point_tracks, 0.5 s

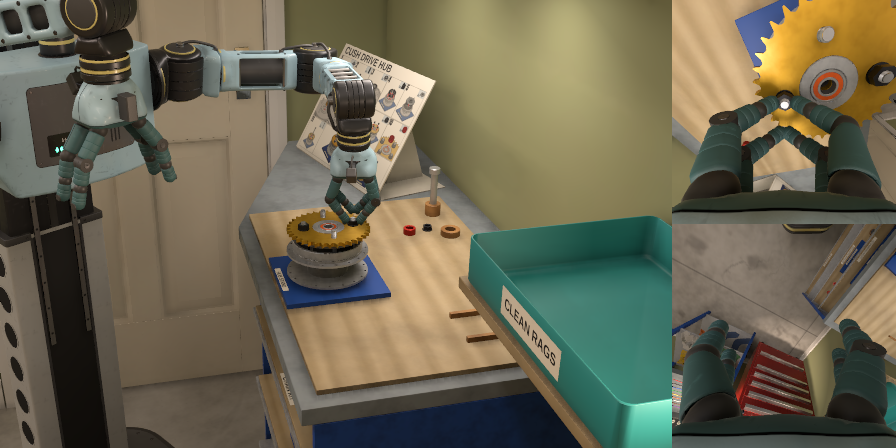R -278 -54 1123, 0 91 41, 72 -28 63, 112, tips 19 -66 131, 19 66 131, -19 66 131, -19 -66 131. L 33 -20 1627, 1 88 47, -100 -3 7, 10, tips 19 14 129, 19 -12 130, -19 -4 128, -19 5 127. Base. Camera 785, 0 -91 -41
0: (106.9, 88.4, 1.074)
1: (69.5, 193.9, 1.082)
2: (160.5, 167.6, 1.165)
3: (0.019, -0.066, 0.131)
4: (0.019, 0.066, 0.131)
5: (-0.019, 0.066, 0.131)
6: (-0.019, -0.066, 0.131)
10: (352.8, 152.0, 1.570)
11: (344.8, 211.7, 1.628)
12: (361.0, 212.1, 1.625)
13: (0.019, 0.014, 0.129)
14: (0.019, -0.012, 0.130)
15: (-0.019, -0.004, 0.128)
16: (-0.019, 0.005, 0.127)
base: (0.000, 0.000, 0.000)

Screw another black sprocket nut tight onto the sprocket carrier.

0: (107.2, 88.3, 1.074)
1: (69.8, 193.8, 1.082)
2: (160.7, 167.5, 1.165)
10: (354.8, 152.8, 1.570)
11: (350.1, 211.9, 1.629)
12: (360.5, 213.2, 1.624)
13: (0.018, -0.015, 0.112)
14: (0.018, 0.030, 0.097)
15: (-0.019, 0.029, 0.100)
16: (-0.019, -0.028, 0.100)
